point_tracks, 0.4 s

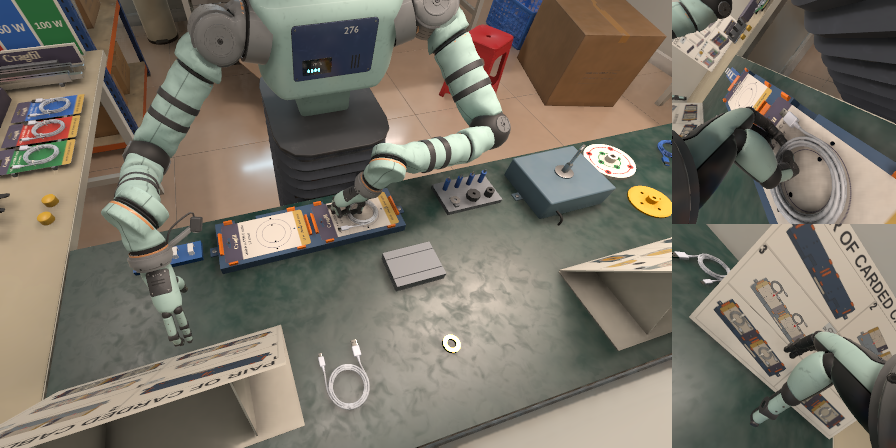R -275 162 636, -2 59 81, 29 78 -56, 81, tips 13 -10 103, 18 89 104, 3 90 105. L 30 -21 883, 10 56 82, 98 -17 0, 2, tips 14 -27 90, 16 -46 91, 5 -38 53. Base. Camera 723, 2 -59 -81
0: (158.0, 281.8, 0.539)
1: (182.5, 287.6, 0.664)
2: (184.8, 338.6, 0.608)
3: (0.013, -0.010, 0.103)
4: (0.018, 0.089, 0.104)
5: (0.003, 0.090, 0.105)
10: (343.0, 183.4, 0.785)
11: (351.3, 213.8, 0.883)
12: (342.6, 215.4, 0.883)
13: (0.014, -0.027, 0.090)
14: (0.016, -0.046, 0.091)
15: (0.005, -0.038, 0.053)
base: (0.000, 0.000, 0.000)

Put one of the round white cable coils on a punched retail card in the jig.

0: (158.0, 281.9, 0.539)
1: (182.5, 287.7, 0.664)
2: (184.8, 338.7, 0.608)
10: (343.1, 183.7, 0.786)
11: (352.0, 214.0, 0.884)
12: (342.0, 215.7, 0.884)
13: (0.014, -0.025, 0.090)
14: (0.016, -0.049, 0.091)
